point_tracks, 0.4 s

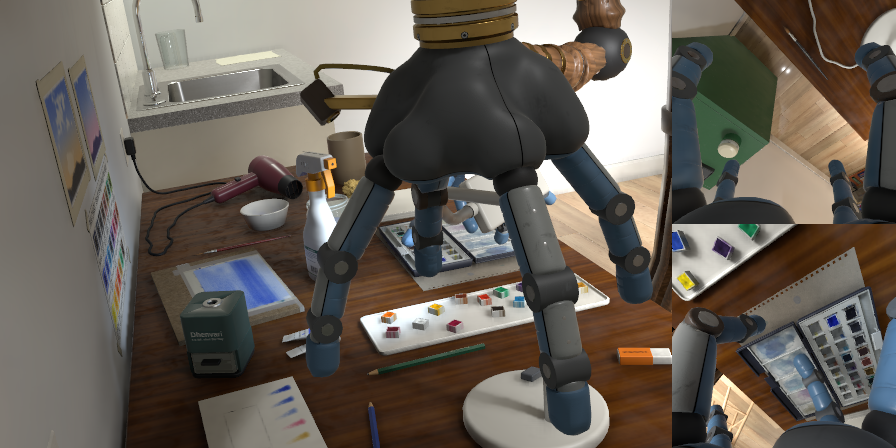R 245 5 1250, 11 94 32, -46 -24 85, 54, tips 0 -43 179, 146 0 158, 0 31 179, -143 0 160. L 98 60 498, 13 93 34, -22 -31 93, 195, tips 0 110 179, 110 0 179, 0 -110 179, -110 0 179. Base. Camera 526, -12 -93 -34
0: (478.9, 155.9, 1.211)
1: (497.0, 231.4, 1.218)
2: (468.8, 220.6, 1.281)
3: (0.000, -0.043, 0.179)
4: (0.146, 0.000, 0.158)
5: (0.000, 0.031, 0.179)
6: (-0.143, 0.000, 0.160)
10: (471.6, 138.1, 0.458)
11: (428.2, 257.4, 0.598)
12: (565.6, 399.2, 0.399)
13: (0.000, 0.110, 0.179)
14: (0.110, 0.000, 0.179)
15: (0.000, -0.110, 0.179)
16: (-0.110, 0.000, 0.179)
base: (0.000, 0.000, 0.000)

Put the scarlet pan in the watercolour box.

0: (479.3, 170.7, 1.151)
1: (490.5, 247.9, 1.170)
2: (475.8, 239.5, 1.210)
3: (0.000, -0.022, 0.178)
5: (0.000, 0.021, 0.179)
6: (-0.146, 0.000, 0.157)
10: (471.4, 138.6, 0.457)
11: (428.1, 257.8, 0.598)
12: (565.5, 399.7, 0.398)
